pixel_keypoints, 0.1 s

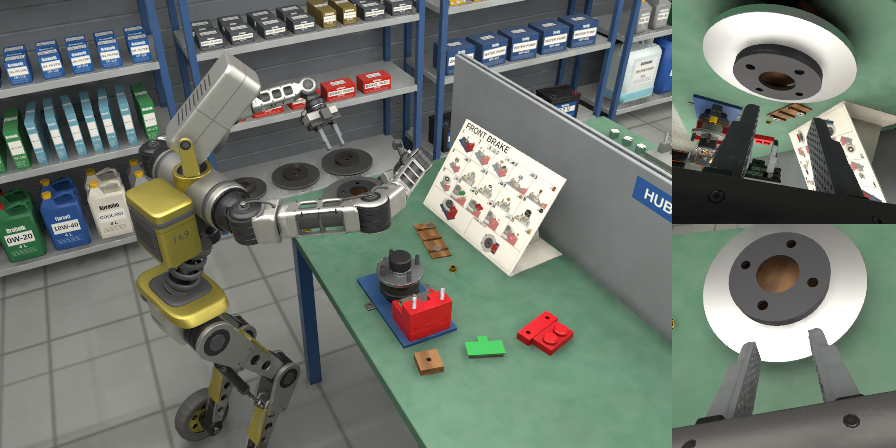R 144 -111 1890, -37 26 89, 82 -36 45, 40. L -5 -258 2059, 43 90 -7, 82 -36 44, 40. Base. Camera 1149, -5 -81 -58

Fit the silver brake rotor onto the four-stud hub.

R567429503540453503556443503 L482336503
